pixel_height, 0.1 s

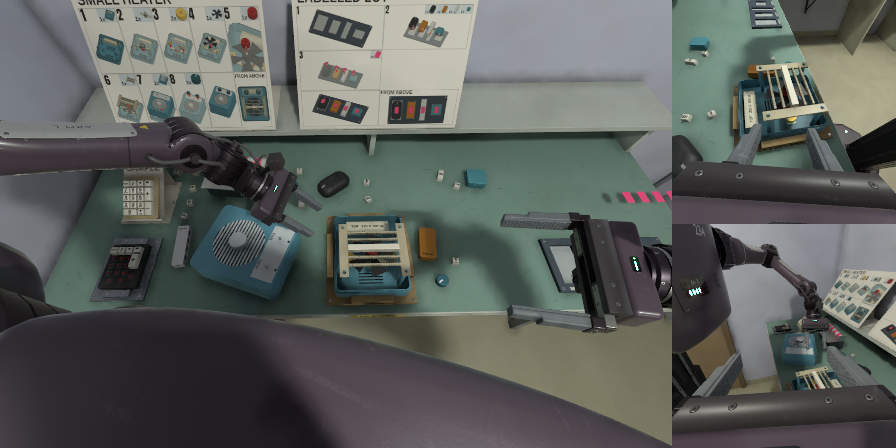R 223 339 141, -96 21 19, 19 -5 98, 110. L -54 543 329, 74 64 -19, -24 0 -97, 58. Base. Camera 701, 0 86 50, 100 0 0

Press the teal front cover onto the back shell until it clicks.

R514262363 L310218158500500500500 B485556500
